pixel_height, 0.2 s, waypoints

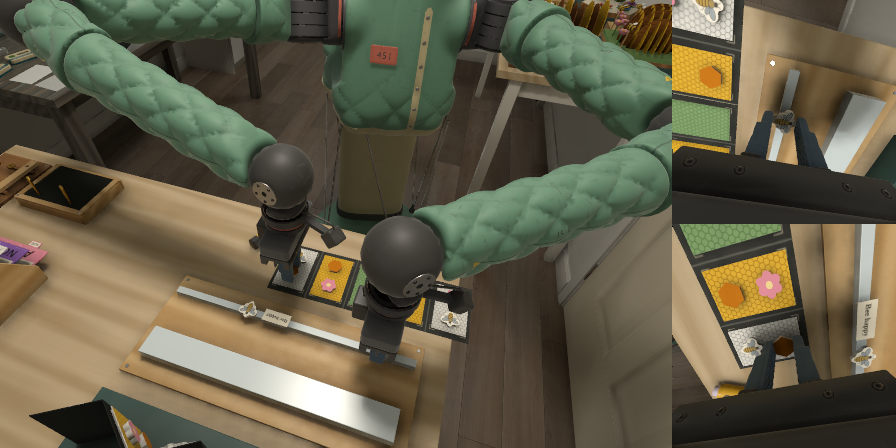R -64 553 407, 0 100 0, -29 0 -96, 23. L 79 540 261, 0 100 0, -31 0 -95, 28. Camera 585, 2 73 68, 100 -3 0

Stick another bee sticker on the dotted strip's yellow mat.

R290266033500500500489 L379343045500500500489
